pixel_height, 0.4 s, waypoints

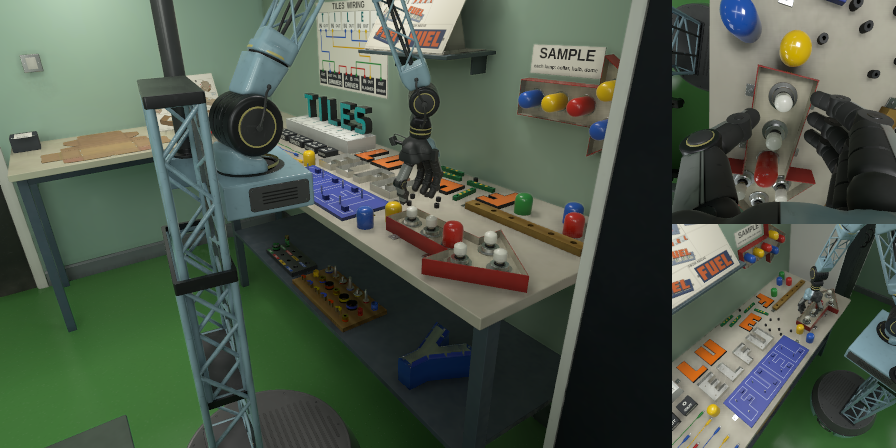R 210 500 1297, -5 99 11, 75 -4 67, 65, tips 0 -45 176, 30 42 178, 0 43 178, -30 42 178. Camera 630, -2 42 91, 100 4 0

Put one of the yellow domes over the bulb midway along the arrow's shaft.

R396188116493481492501t500500501i500500500m500500500r500500500
